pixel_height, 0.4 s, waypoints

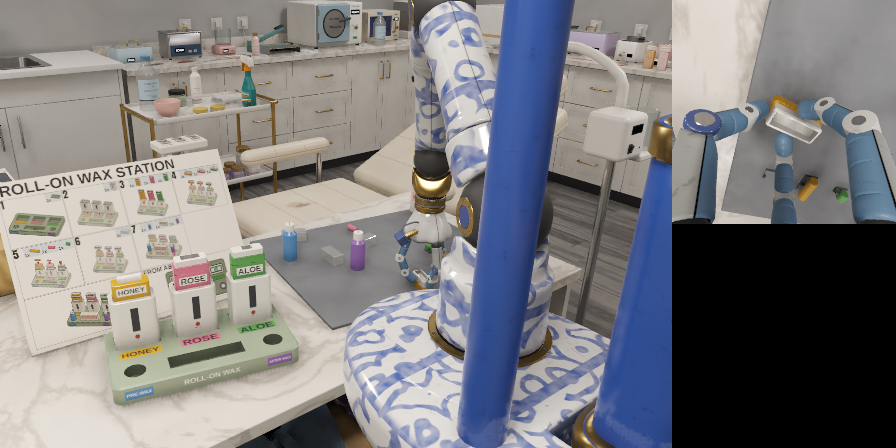R 187 587 1097, 0 100 -1, -30 1 95, 31, tips 0 -24 146, 21 12 147, -20 12 147. Base. Camera 622, 0 39 92, 100 -1 0

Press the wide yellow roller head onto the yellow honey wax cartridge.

R424276035500499500478t500506500i494497500m506496500 B500500500
